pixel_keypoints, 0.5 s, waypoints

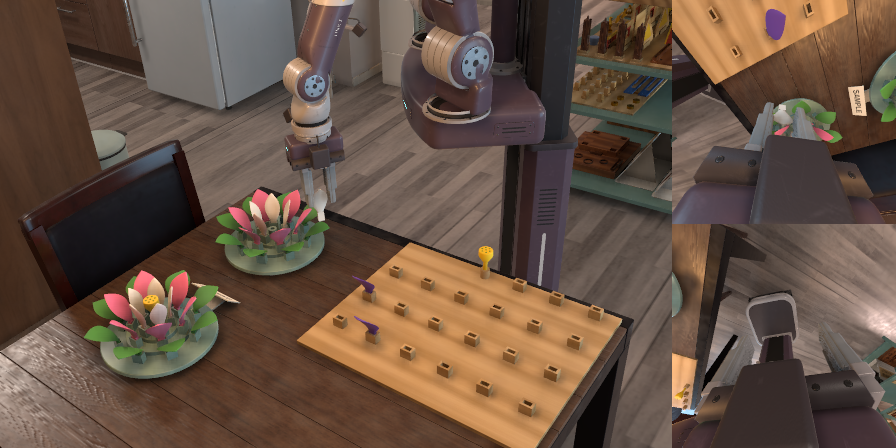R -22 -329 1734, 7 84 54, 1 -55 84, 94. L -29 -51 1343, 9 85 52, -96 22 -19, 30. Base. Camera 872, -7 -84 -54

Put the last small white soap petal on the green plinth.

R486217500489305500490277500 L430347559434434557443430556 B500500500
